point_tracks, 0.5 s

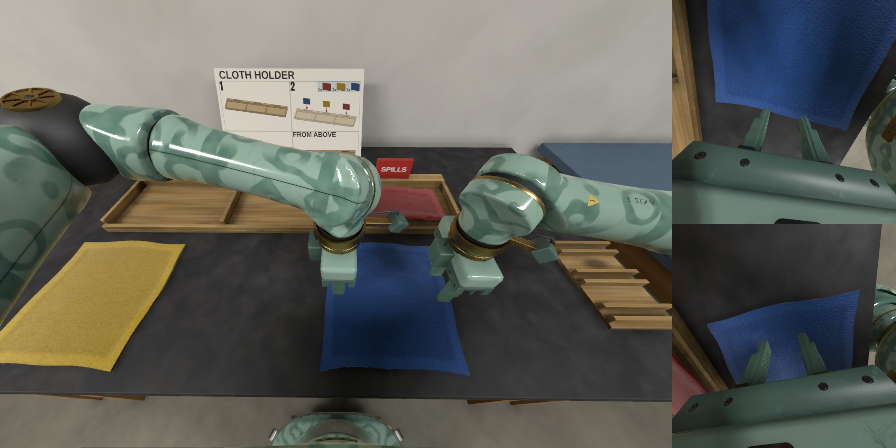R 190 107 406, 0 67 75, -2 75 -67, 40. L 5 95 412, 0 65 76, -3 76 -65, 40. Base. Head 0 49. Camera 449, 0 -66 -75
0: (469.8, 242.1, 0.317)
1: (435.5, 267.5, 0.426)
2: (445.0, 297.8, 0.387)
10: (338.4, 235.4, 0.321)
11: (337.4, 290.5, 0.393)
12: (338.0, 260.7, 0.431)
base: (0.000, 0.000, 0.000)
head: (0.002, 0.851)

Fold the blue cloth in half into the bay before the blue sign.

0: (467.8, 248.1, 0.321)
1: (434.2, 271.9, 0.430)
2: (443.6, 302.3, 0.391)
10: (338.2, 241.4, 0.325)
11: (337.3, 295.3, 0.396)
12: (337.9, 265.5, 0.435)
